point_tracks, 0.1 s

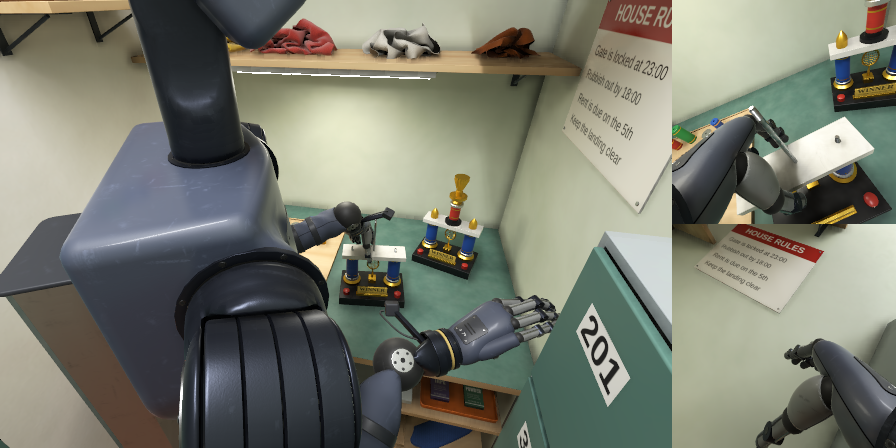R 299 175 570, 82 32 48, 51 -79 -35, 96, tips 15 -12 123, 21 106 124, 4 106 125, -13 107 122, -28 104 102. L 102 78 1051, 26 82 52, -9 55 -83, 71, tips 15 -4 125, 24 -89 126, 6 -90 125, -10 -40 65, -21 -39 59. Base. Camera 1602, -1 -83 -55
0: (469.8, 315.1, 0.513)
1: (492.5, 351.8, 0.591)
2: (541.1, 304.1, 0.550)
3: (0.015, -0.012, 0.123)
4: (0.021, 0.106, 0.124)
5: (0.004, 0.106, 0.125)
6: (-0.013, 0.107, 0.122)
7: (-0.028, 0.104, 0.102)
10: (359.8, 216.2, 0.988)
11: (368.4, 258.2, 1.013)
12: (368.7, 239.8, 1.088)
13: (0.015, -0.004, 0.125)
14: (0.024, -0.089, 0.126)
15: (0.006, -0.090, 0.125)
16: (-0.010, -0.040, 0.065)
17: (-0.021, -0.039, 0.059)
base: (0.000, 0.000, 0.000)

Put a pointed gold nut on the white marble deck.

0: (469.8, 315.1, 0.513)
1: (492.4, 351.8, 0.591)
2: (541.0, 304.1, 0.550)
10: (359.9, 215.5, 0.987)
11: (368.5, 257.6, 1.012)
12: (368.8, 239.3, 1.087)
